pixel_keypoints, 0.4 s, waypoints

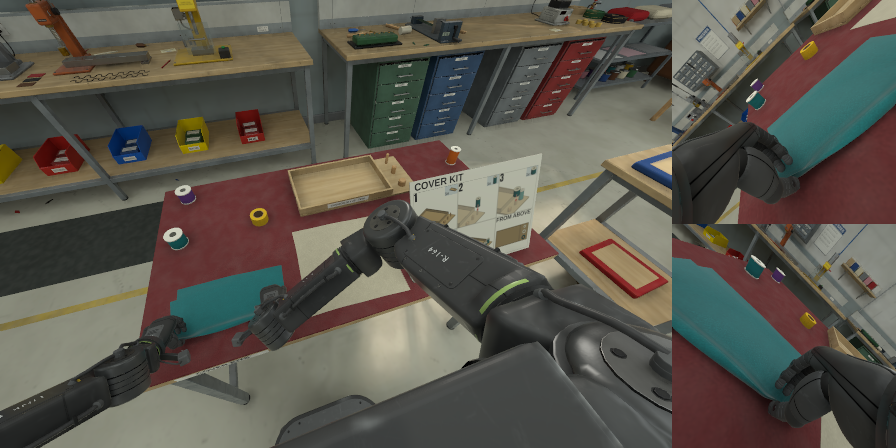R -170 224 674, -3 58 82, -32 -78 54, 16, tips 12 25 104, 18 54 105, 3 54 105, -10 52 102, -23 54 92. L -387 280 625, -3 57 82, 33 78 -53, 15, tips 13 -26 104, 18 -54 105, 3 -53 105, -10 -53 102, -23 -54 92. Base. Head -18 50. Camera 679, 0 -64 -77

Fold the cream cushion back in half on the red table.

R425594469437631471433608478t500498500i500501500m500502500r500504500l500504500 L313645467342676468342649476t500503500i500498500m500497500r500496500l500495500 B500500500 E500500
